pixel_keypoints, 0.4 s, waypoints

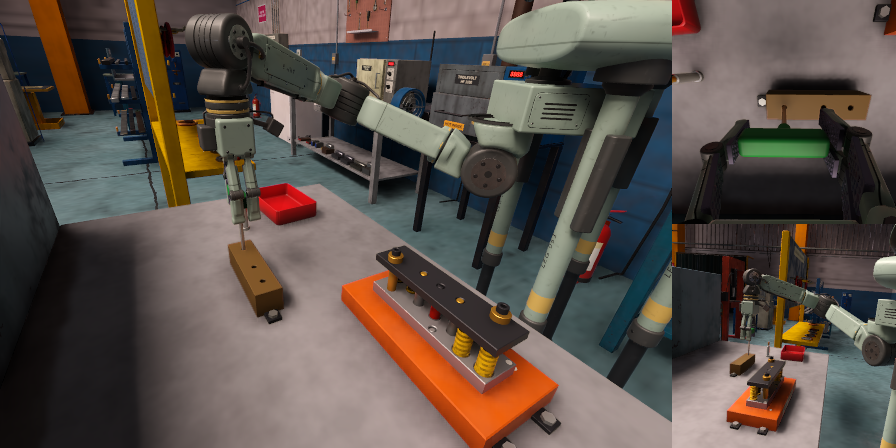R -169 -35 568, -3 89 45, 50 41 -77, 74. Base. Camera 364, 3 -89 -45

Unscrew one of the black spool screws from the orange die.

R395364500395453509411487490 B500500500
